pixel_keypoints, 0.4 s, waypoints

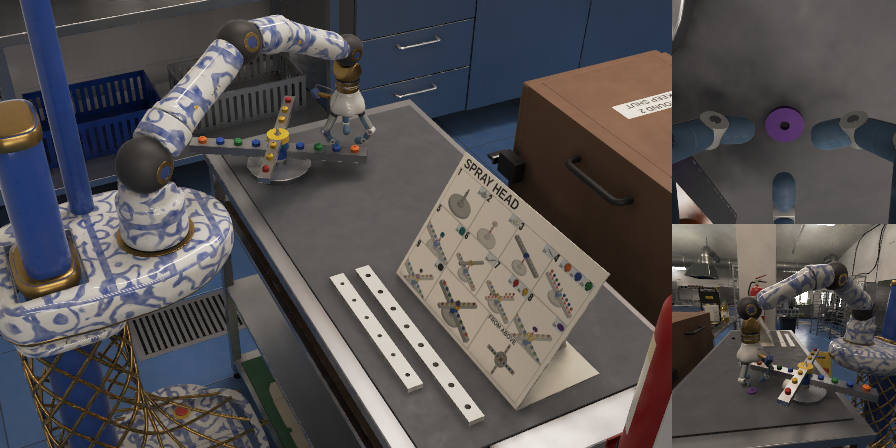R 29 -212 2173, 0 79 61, 84 -34 43, 44, tips 0 -32 137, 26 15 132, -25 14 132. Base. Camera 1206, 0 -79 -61

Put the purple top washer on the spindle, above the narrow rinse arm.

R510315502499384501521371502t500501496i501501501m498501501
